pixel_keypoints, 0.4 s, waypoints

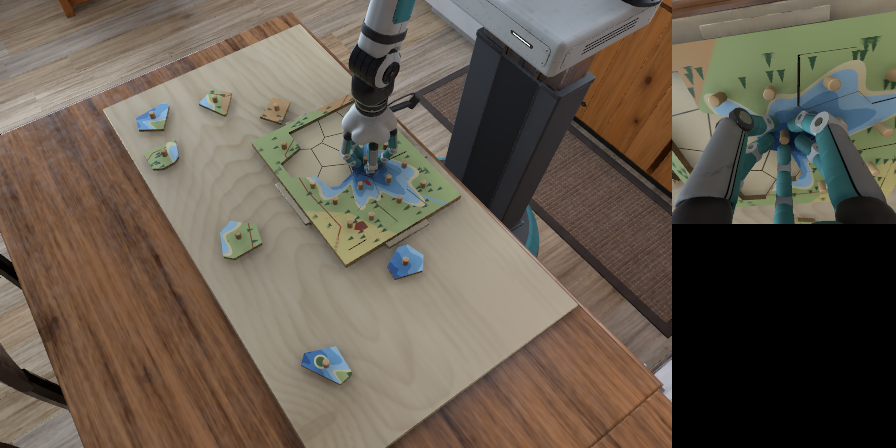R 64 -139 1110, -1 54 84, -46 75 -48, 28, tips 0 -23 146, 20 -6 147, 13 18 147, -12 17 147, -19 -6 147. Base. Camera 907, -1 -53 -85

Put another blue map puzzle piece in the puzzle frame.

R534332485535384485525404488t500503501i499500500m500499500r499501500l501500500 B500500500
